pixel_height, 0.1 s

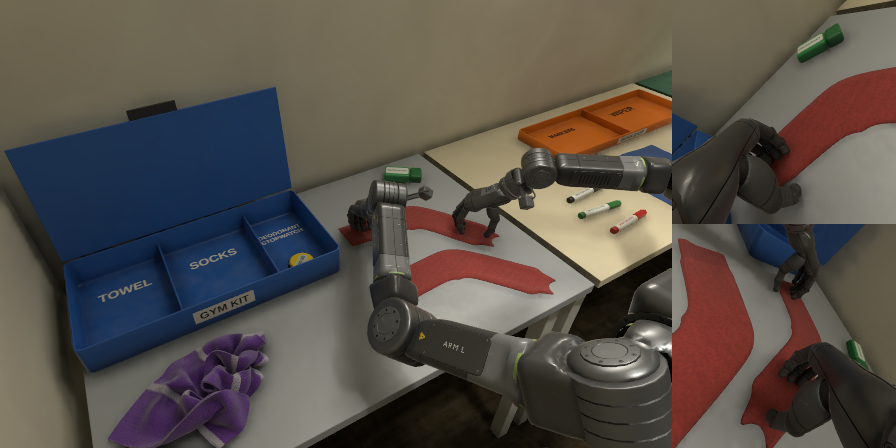R 329 761 883, 0 100 0, -95 -1 31, 45, tips 15 17 125, 21 77 126, 4 77 125, -12 78 122, -27 80 109. L 72 762 882, -1 100 3, 30 3 -95, 42, tips 15 -18 124, 21 -75 126, 4 -75 125, -13 -76 121, -28 -78 109. Base. Camera 777, -2 64 77, 100 3 0

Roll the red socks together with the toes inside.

R473230013500500499492t500507499i500495499m500498500r500493500l500493500 L371233011499500500491t500496501i500506500m500505500r500505500l500505500 B500500500
